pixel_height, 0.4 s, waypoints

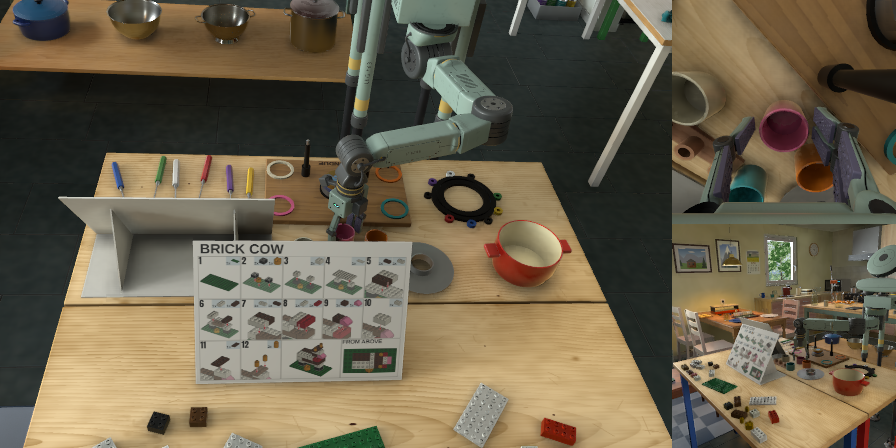R 120 1105 1060, 0 100 0, 67 0 75, 73. Base. Camera 1139, 7 71 70, 100 -9 0

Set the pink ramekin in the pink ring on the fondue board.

R342232033500500500460 B500500500
